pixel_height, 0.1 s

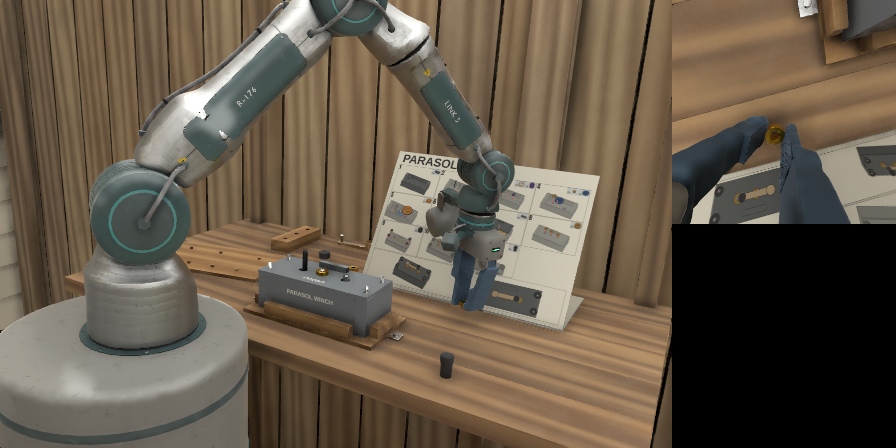R 248 423 1030, -5 99 10, -46 -11 88, 22. Base. Camera 465, 1 27 96, 100 -4 0

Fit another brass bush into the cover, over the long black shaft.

R437285064500512500497 B500500500
